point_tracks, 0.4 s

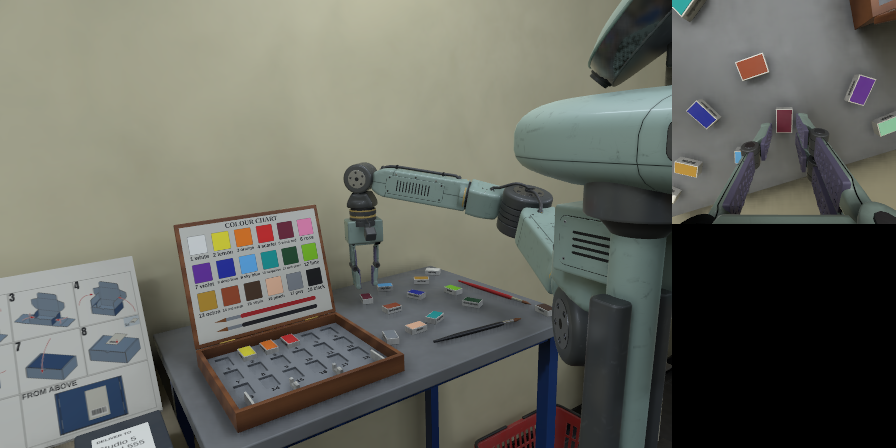R 72 132 1137, 5 98 19, -99 8 -14, 30. Base. Camera 422, -6 -98 -20
0: (362.5, 229.2, 1.114)
1: (374.7, 276.4, 1.140)
2: (354.6, 278.4, 1.133)
base: (0.000, 0.000, 0.000)

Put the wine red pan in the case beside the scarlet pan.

0: (362.3, 232.5, 1.114)
1: (374.3, 279.5, 1.141)
2: (354.2, 281.5, 1.134)
